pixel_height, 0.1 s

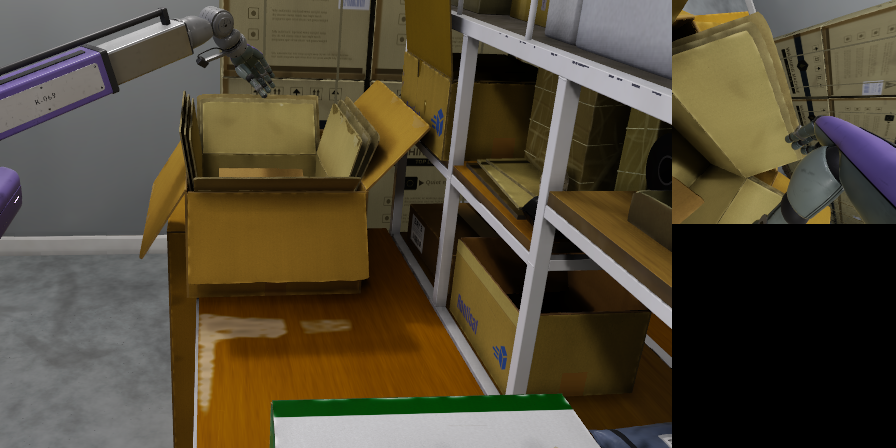R -166 403 1904, 63 77 -8, -6 15 99, 93, tips 15 -10 122, 21 104 119, 4 105 123, -13 106 119, -28 102 98. Camera 766, 2 37 93, 100 -6 0

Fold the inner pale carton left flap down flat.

R261091357506498498500t500500500i500499501m500500500r500500500l500500500
